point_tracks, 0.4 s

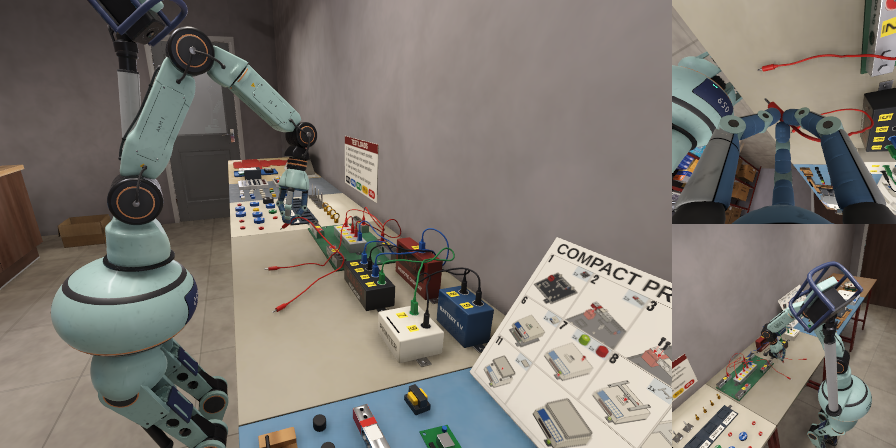R -141 -15 1056, -15 98 10, 83 18 -53, 5, tips 0 -14 147, 8 3 146, -9 3 146. Base. Camera 499, -1 -94 -33
0: (294.0, 178.5, 1.044)
1: (285.4, 217.2, 1.063)
2: (291.6, 218.6, 1.050)
3: (0.000, -0.014, 0.147)
4: (0.008, 0.003, 0.146)
5: (-0.009, 0.003, 0.146)
base: (0.000, 0.000, 0.000)

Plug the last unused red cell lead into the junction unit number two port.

0: (294.8, 172.9, 1.125)
1: (295.2, 210.2, 1.128)
2: (300.4, 209.6, 1.119)
4: (-0.001, 0.002, 0.141)
5: (0.000, 0.002, 0.142)
